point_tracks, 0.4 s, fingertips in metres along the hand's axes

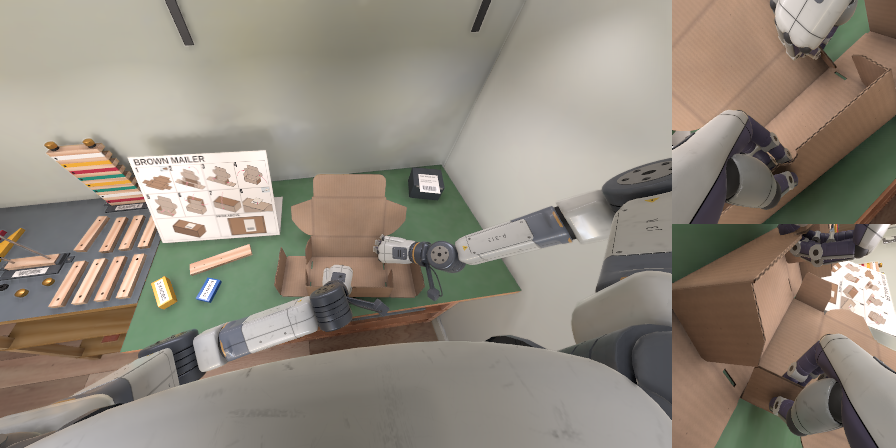R 159 88 736, -2 -5 100, -100 2 -2, 0, tips 16 40 123, 21 51 126, 5 51 125, -13 50 121, -28 49 109. L 22 193 658, 1 58 81, -15 80 -58, 0, tips 15 -41 124, 20 -53 125, 1 -51 124, -13 -49 121, -28 -51 109. Base. Head -9 54. Camera 705, 0 -58 -81
0: (393.9, 257.1, 0.616)
1: (386.5, 249.6, 0.736)
2: (380.5, 249.7, 0.735)
3 thumb: (0.016, 0.040, 0.123)
4 index: (0.021, 0.051, 0.126)
5 middle: (0.005, 0.051, 0.125)
6 ring: (-0.013, 0.050, 0.121)
7 little: (-0.028, 0.049, 0.109)
10: (343.4, 272.1, 0.560)
11: (342.0, 292.0, 0.652)
12: (342.9, 285.4, 0.663)
13 thumb: (0.015, -0.041, 0.124)
14 index: (0.020, -0.053, 0.125)
15 middle: (0.001, -0.051, 0.124)
16 ring: (-0.013, -0.049, 0.121)
17 little: (-0.028, -0.051, 0.109)
base: (0.000, 0.000, 0.000)
head: (-0.150, 0.950)

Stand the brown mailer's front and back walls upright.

0: (394.4, 270.6, 0.620)
1: (387.0, 254.2, 0.737)
2: (381.0, 254.4, 0.736)
3 thumb: (0.021, 0.079, 0.099)
4 index: (0.018, 0.023, 0.110)
5 middle: (0.005, 0.041, 0.119)
6 ring: (-0.012, 0.044, 0.118)
7 little: (-0.027, 0.049, 0.109)
10: (343.7, 272.0, 0.563)
11: (342.2, 291.9, 0.654)
12: (343.0, 285.3, 0.666)
13 thumb: (0.019, -0.080, 0.100)
14 index: (0.019, -0.029, 0.112)
15 middle: (0.005, -0.038, 0.117)
16 ring: (-0.011, -0.043, 0.119)
17 little: (-0.028, -0.050, 0.109)
head: (-0.149, 0.948)
